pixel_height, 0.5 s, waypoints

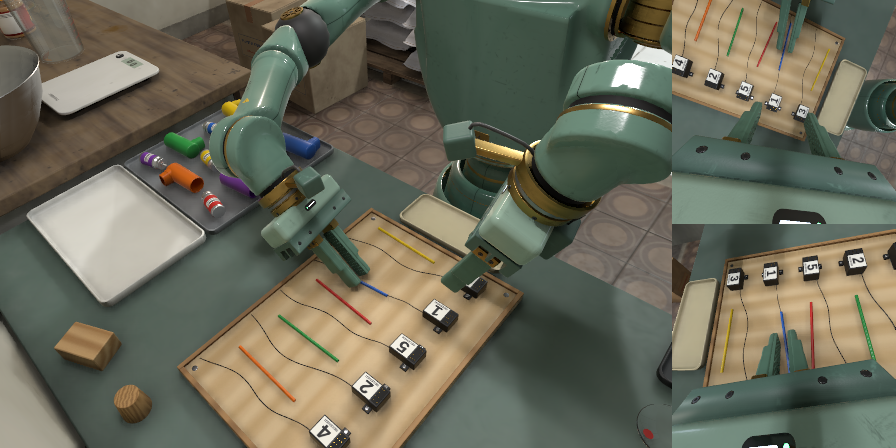R -16 481 396, 58 70 -41, -58 0 -82, 12. L 108 388 331, -35 91 24, 56 0 83, 60. Camera 506, -6 70 71, 100 8 0

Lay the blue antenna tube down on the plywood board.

R342250054500500500513 L468256118500500500500
